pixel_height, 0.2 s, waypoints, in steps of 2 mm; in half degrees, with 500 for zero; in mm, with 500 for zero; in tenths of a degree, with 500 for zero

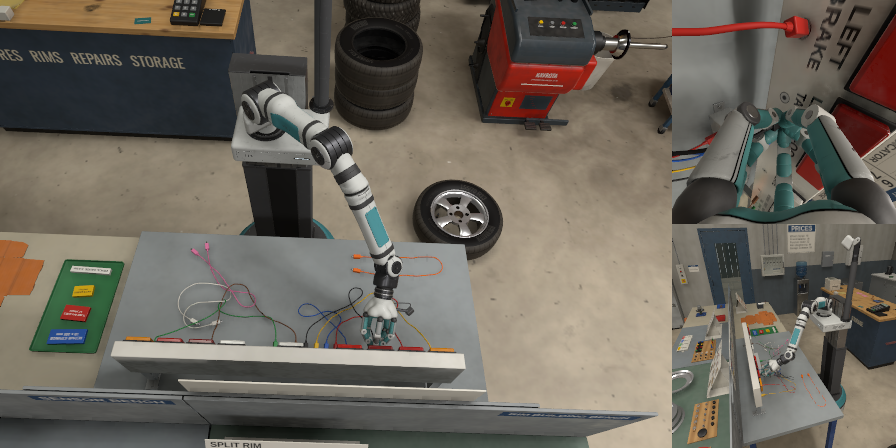R 174 1373 447, -15 55 -82, -66 -68 -33, 4, tips 0 -16 146, 6 -7 141, 4 3 141, -5 7 142, -15 2 145. Base. Camera 2393, 3 84 54, 100 -4 0

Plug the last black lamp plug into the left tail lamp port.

R374344509500500500513t500526481i478512480m484482479r516478478l536485475 B500500500
